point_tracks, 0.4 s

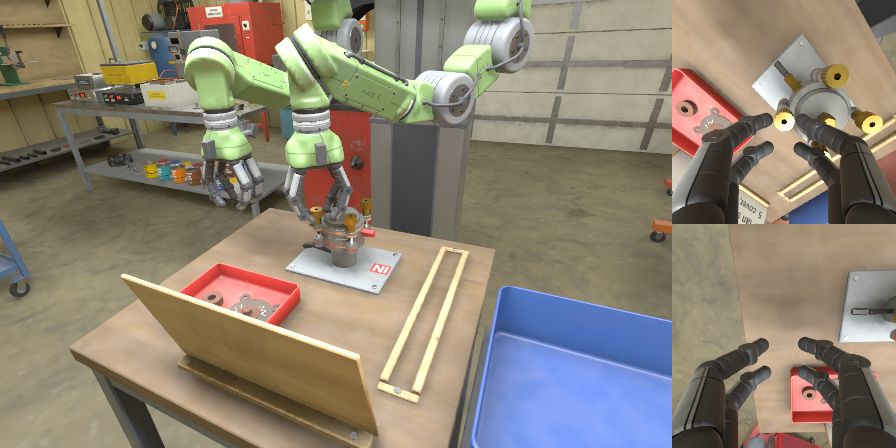R -204 -50 765, 5 88 47, 89 17 -42, 32, tips 18 -24 146, 18 24 147, -18 24 146, -18 -24 147. L -30 -22 671, 6 88 47, 94 -20 27, 25, tips 19 20 147, 18 -21 147, -18 -20 147, -18 20 146. Base. Camera 1251, -5 -88 -47
0: (224.3, 141.1, 0.709)
1: (225.8, 196.9, 0.776)
2: (245.5, 200.5, 0.754)
3: (0.018, -0.024, 0.146)
4: (0.018, 0.024, 0.147)
5: (-0.018, 0.024, 0.146)
6: (-0.018, -0.024, 0.147)
10: (312.7, 145.6, 0.615)
11: (330.1, 208.6, 0.677)
12: (306.2, 213.4, 0.665)
13: (0.019, 0.020, 0.147)
14: (0.018, -0.021, 0.147)
15: (-0.018, -0.020, 0.147)
16: (-0.018, 0.020, 0.146)
base: (0.000, 0.000, 0.000)

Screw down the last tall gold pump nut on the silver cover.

0: (224.3, 141.1, 0.709)
1: (225.8, 196.9, 0.776)
2: (245.5, 200.6, 0.754)
3: (0.019, -0.025, 0.147)
10: (316.5, 144.7, 0.618)
11: (331.0, 205.7, 0.687)
12: (312.3, 214.1, 0.661)
13: (0.019, 0.021, 0.147)
15: (-0.018, -0.020, 0.146)
